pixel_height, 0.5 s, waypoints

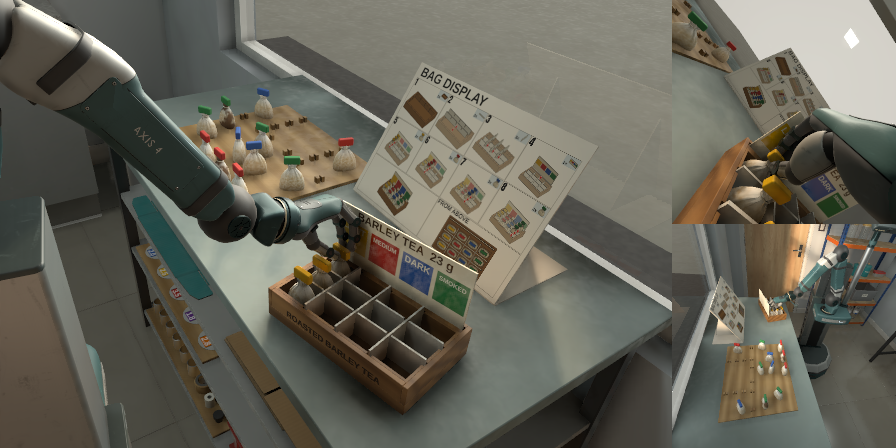R 32 546 716, 44 88 15, 62 -42 66, 9, tips 15 34 124, 21 57 126, 4 59 125. Base. Camera 642, 3 57 82, 100 -5 0

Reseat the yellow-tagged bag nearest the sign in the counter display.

R339241109500500500491t501510497i500493498m500496499 B500500500
